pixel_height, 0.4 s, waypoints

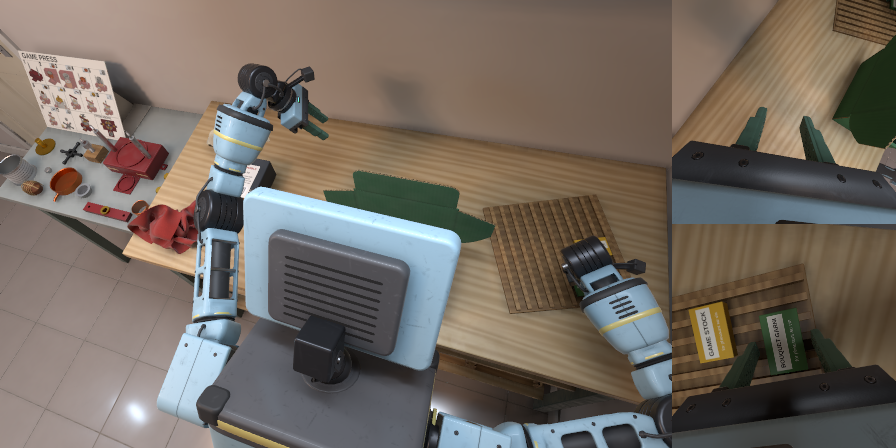R 465 1002 325, 40 91 3, 7 1 -100, 70. L -154 783 702, 55 83 2, 4 0 -100, 46. Base. Camera 1034, -13 87 47, 99 15 0

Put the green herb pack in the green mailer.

R591283032500501500468
